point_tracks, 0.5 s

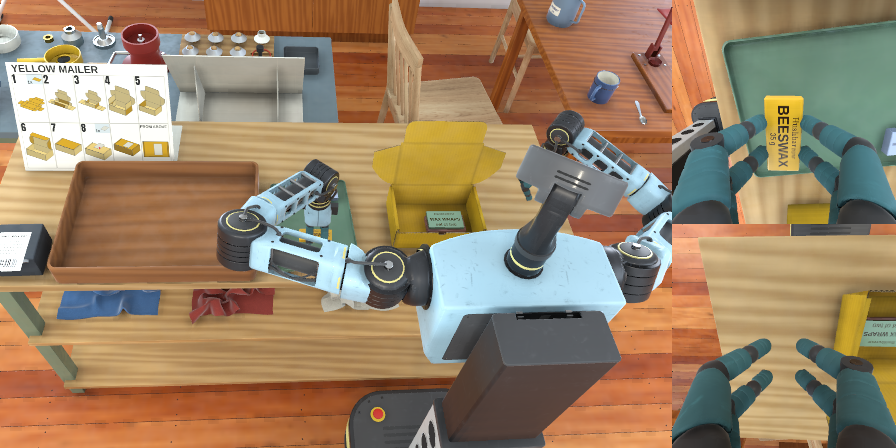R 522 -87 1505, -4 60 80, -100 3 -7, 24, tips 19 -20 131, 19 20 131, -19 20 131, -19 -20 131. L -51 26 1491, -7 60 80, -2 -80 60, 29, tips 19 22 130, 19 -23 131, -19 -23 131, -19 22 131. Base. Camera 1275, 7 -60 -79
0: (549.8, 158.1, 1.409)
1: (542.4, 189.5, 1.506)
2: (526.2, 189.9, 1.503)
3: (0.019, -0.020, 0.131)
4: (0.019, 0.020, 0.131)
5: (-0.019, 0.020, 0.131)
6: (-0.019, -0.020, 0.131)
10: (317.3, 204.1, 1.395)
11: (315.2, 225.2, 1.505)
12: (315.2, 240.7, 1.476)
13: (0.019, 0.022, 0.130)
14: (0.019, -0.023, 0.131)
15: (-0.019, -0.023, 0.131)
16: (-0.019, 0.022, 0.131)
base: (0.000, 0.000, 0.000)

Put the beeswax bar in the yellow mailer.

0: (549.8, 158.1, 1.409)
1: (542.5, 189.5, 1.507)
2: (526.1, 189.9, 1.503)
4: (0.019, 0.021, 0.131)
10: (371.6, 188.7, 1.387)
11: (365.7, 213.8, 1.493)
12: (366.5, 224.4, 1.472)
13: (0.019, 0.003, 0.123)
14: (0.019, 0.008, 0.116)
15: (-0.019, 0.007, 0.117)
16: (-0.019, -0.006, 0.117)
